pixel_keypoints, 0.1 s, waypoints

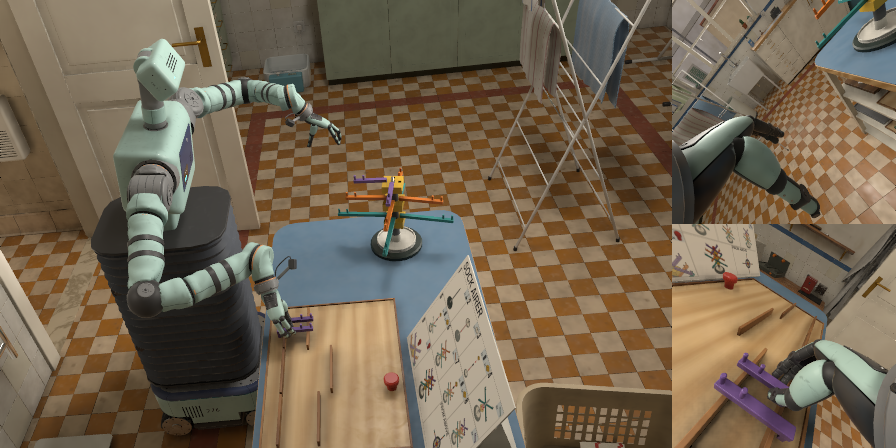R -118 271 1661, 40 72 57, 2 62 -79, 11, tips 12 27 104, 20 51 105, 6 51 105. L -41 -273 2163, 10 78 61, -99 10 4, 81, tips 13 10 103, 18 -89 104, 3 -90 105. Base. Camera 1256, -10 -78 -61

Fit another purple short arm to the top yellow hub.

R433609500454650498453659502t501500500i499499500m499500500 L483331501472381500502376500 B500500500
